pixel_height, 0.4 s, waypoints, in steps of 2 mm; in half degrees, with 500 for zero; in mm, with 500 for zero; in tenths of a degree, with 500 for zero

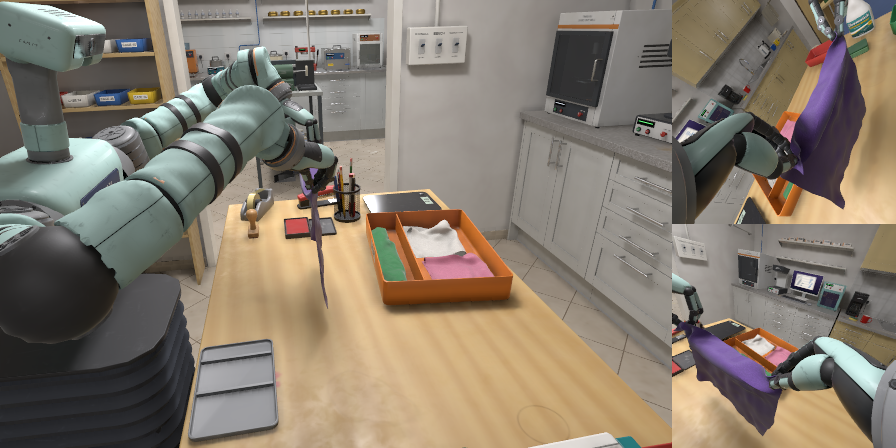R -46 239 686, -13 82 56, 95 -6 30, 0, tips 14 35 106, 18 46 106, 4 42 107. L -75 248 913, 6 100 -1, -92 6 38, 0, tips 13 -35 103, 17 -46 104, 4 -44 105. Base. Camera 1448, -1 41 91, 100 3 0

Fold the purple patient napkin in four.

R285186602499500500500t500517494i499489496m499493496 L282160592503499500501t501493497i500504499m500502499 B500500500
